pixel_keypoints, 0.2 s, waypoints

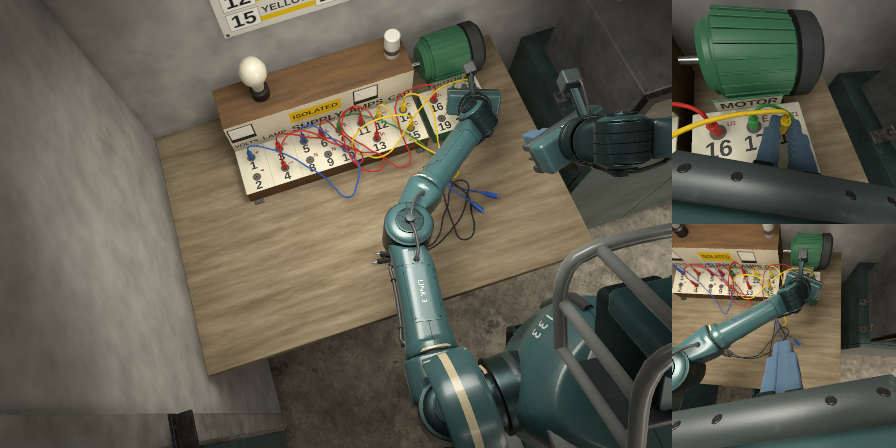R 317 -138 864, -17 -17 97, 83 -55 5, 0. L 311 -315 1259, 12 -51 85, 99 5 -11, 11. Base. Camera 2051, -8 -33 -94

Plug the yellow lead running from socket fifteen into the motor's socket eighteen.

L636321501636297501627297500 B500500500
